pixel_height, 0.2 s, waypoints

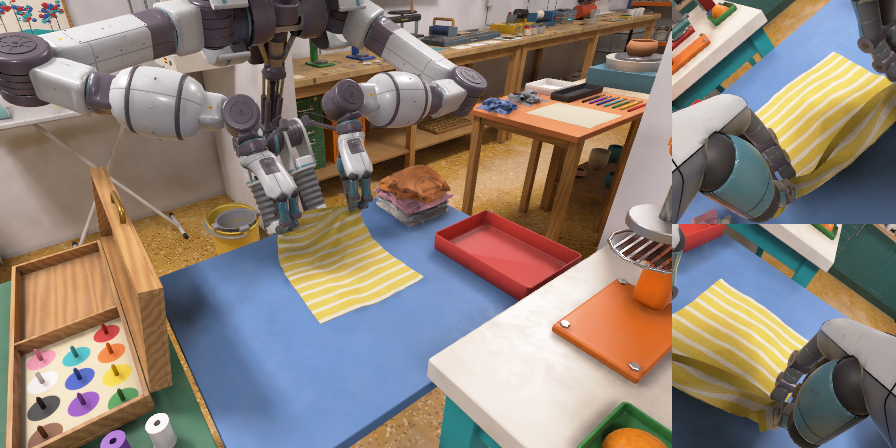R -143 484 818, -3 100 6, 54 7 -84, 0, tips 24 54 149, 32 71 154, 7 66 152. L 20 492 926, -4 100 6, -38 -7 92, 0, tips 22 -51 152, 29 -71 154, 6 -68 153. Base. Camera 585, -2 51 86, 100 5 0

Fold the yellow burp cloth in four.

R285221120501500501500t501522489i497480491m500495497 L358199112505501504500t503470486i499522491m500507496 B499500500
